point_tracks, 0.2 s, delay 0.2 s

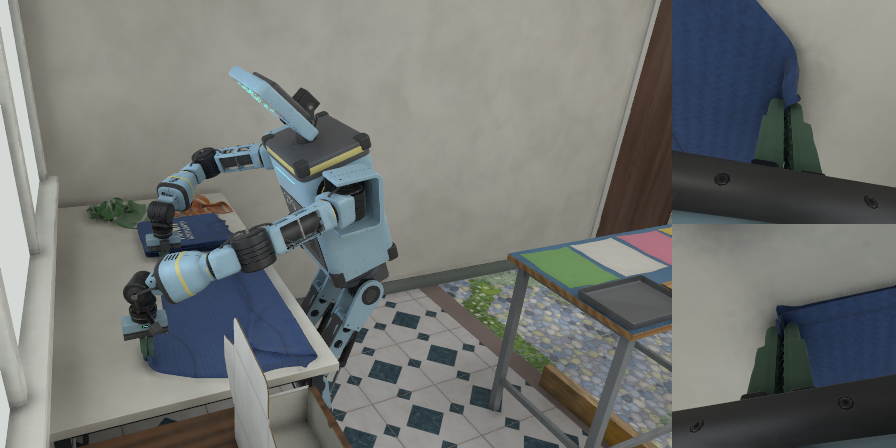R -611 148 1934, -6 91 40, 91 -11 40, 3. L -511 354 1468, -5 91 40, -91 13 -40, 4. Base. Camera 1769, 6 -91 -40
0: (162.0, 234.0, 1.886)
1: (160.9, 264.9, 1.929)
2: (167.7, 264.0, 1.938)
10: (143.0, 316.2, 1.419)
11: (142.5, 354.4, 1.463)
12: (151.6, 352.4, 1.473)
base: (0.000, 0.000, 0.000)

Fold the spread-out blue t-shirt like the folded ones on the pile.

0: (162.5, 227.7, 1.878)
1: (161.6, 258.7, 1.922)
2: (168.0, 257.9, 1.930)
10: (146.1, 297.3, 1.402)
11: (146.1, 336.4, 1.446)
12: (154.2, 334.8, 1.454)
